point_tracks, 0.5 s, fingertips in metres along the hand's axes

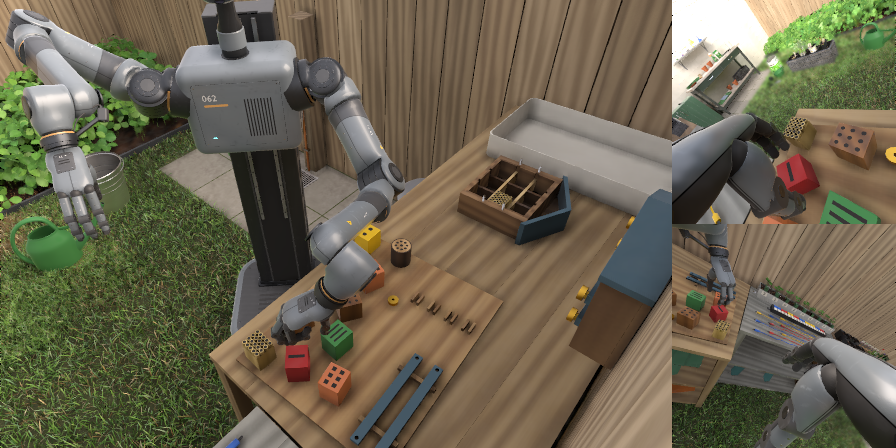R -485 -25 974, 6 73 68, 37 62 -69, 96, tips 17 -13 122, 29 106 123, 6 107 125, -18 107 121. L -63 220 975, 6 72 69, 99 -15 6, 59, tips 17 -8 124, 27 -85 125, 6 -84 125, -13 -40 67. Base. Camera 946, -5 -73 -68
0: (71.2, 162.7, 0.893)
1: (96.1, 194.4, 1.015)
2: (97.4, 228.8, 0.934)
3 thumb: (0.017, -0.013, 0.122)
4 index: (0.029, 0.106, 0.123)
5 middle: (0.006, 0.107, 0.125)
6 ring: (-0.018, 0.107, 0.121)
10: (297.1, 295.1, 0.892)
11: (323.3, 328.1, 0.978)
12: (284.6, 334.3, 0.973)
13 thumb: (0.017, -0.008, 0.124)
14 index: (0.027, -0.085, 0.125)
15 middle: (0.006, -0.084, 0.125)
16 ring: (-0.013, -0.040, 0.067)
base: (0.000, 0.000, 0.000)

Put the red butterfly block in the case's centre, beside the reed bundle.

0: (71.3, 162.6, 0.893)
1: (96.3, 194.3, 1.015)
2: (97.6, 228.6, 0.934)
10: (286.9, 312.1, 0.898)
11: (314.0, 345.7, 0.980)
12: (275.3, 348.2, 0.981)
14 index: (0.028, -0.085, 0.125)
